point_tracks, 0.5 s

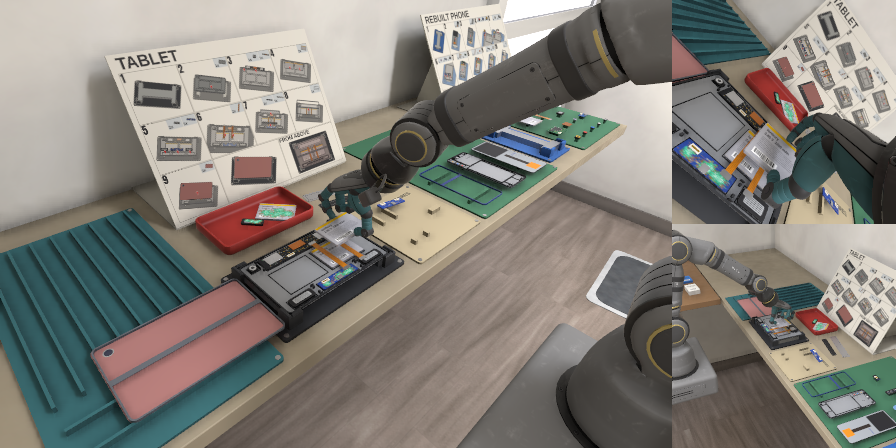R 14 6 677, -4 82 57, -69 -43 58, 29, tips 13 12 92, 13 69 92, 5 38 52. Base. Camera 1303, 4 -82 -57
0: (348.6, 156.7, 0.609)
1: (355.1, 233.6, 0.663)
2: (333.1, 219.8, 0.691)
3: (0.013, 0.012, 0.092)
4: (0.013, 0.069, 0.092)
5: (0.005, 0.038, 0.052)
base: (0.000, 0.000, 0.000)

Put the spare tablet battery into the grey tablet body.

0: (349.4, 156.3, 0.610)
1: (352.3, 230.9, 0.668)
2: (337.1, 221.4, 0.688)
3: (0.014, 0.025, 0.088)
4: (0.015, 0.054, 0.088)
5: (0.005, 0.038, 0.053)
base: (-0.008, 0.036, 0.000)
